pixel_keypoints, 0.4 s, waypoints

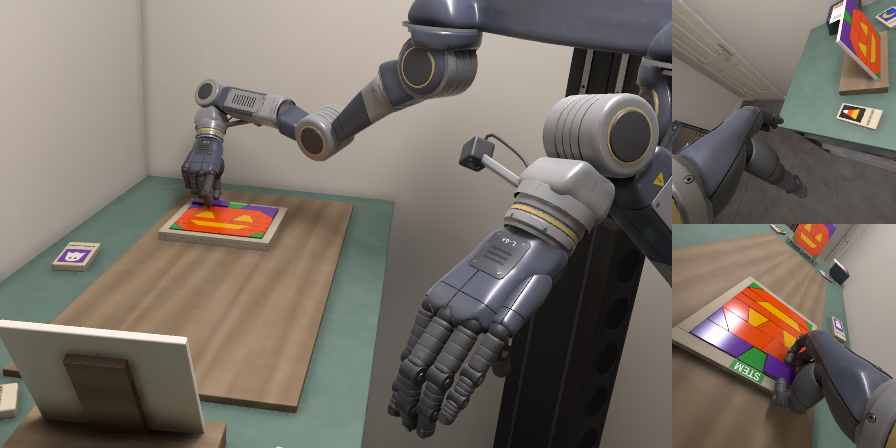R -261 -41 1455, 0 95 32, -11 32 -94, 14, tips 17 26 107, 17 66 109, 7 45 63, -10 43 56, -22 42 50. L 100 134 575, -7 93 35, 80 -16 58, 96, tips 15 12 123, 21 -106 124, 4 -106 125, -13 -107 122, -28 -104 102. Base. Camera 517, 7 -94 -35

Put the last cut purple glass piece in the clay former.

R374360476381441479373449473t499493500i499508499m500499504r500499502l501499500 L637541500662708500566769500 B500500500
